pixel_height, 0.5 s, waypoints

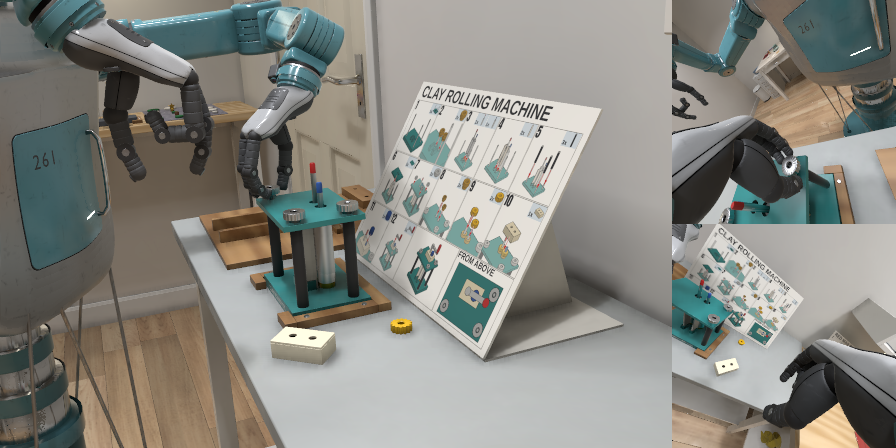R -170 130 661, 0 100 0, 100 0 8, 24, tips 15 19 125, 15 74 125, 6 43 74. L -110 239 995, 1 100 1, 62 -1 78, 29, tips 16 -26 124, 24 -70 125, 6 -70 125. Base. Camera 393, -2 29 96, 100 8 0

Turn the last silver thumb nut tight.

R165162263500500500501t500500500m500501500 L269183155499403500505t499503500i500498500m500498500 B500500500
